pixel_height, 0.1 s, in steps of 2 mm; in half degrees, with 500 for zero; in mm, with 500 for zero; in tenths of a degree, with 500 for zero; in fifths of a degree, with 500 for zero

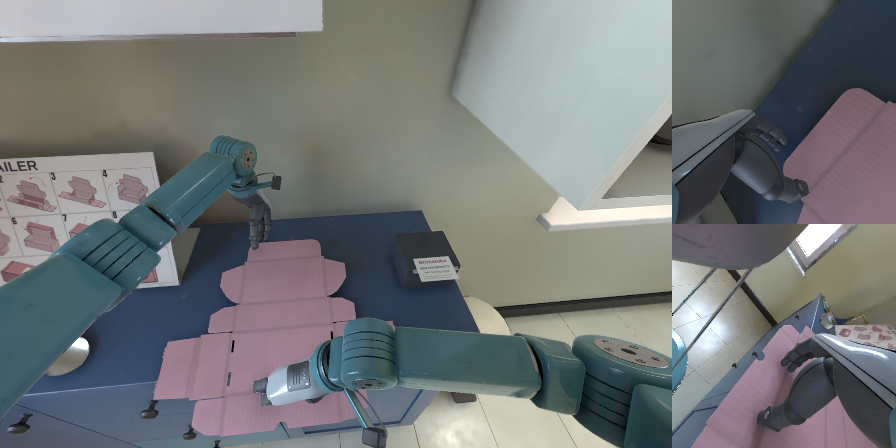R -69 550 147, -3 98 17, -100 -2 -9, 72, tips 15 3 124, 21 90 126, 4 90 125. L -186 503 466, -2 83 -55, -3 -55 -83, 60, tips 15 -9 124, 21 -84 125, 4 -84 125. Base. Head 10 44. Camera 1361, 0 69 72, 100 0 0

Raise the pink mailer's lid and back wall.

R296392404500500500501t500500500i500500500m500500500 L260244422501500500499t500500500i500500500 B500500500
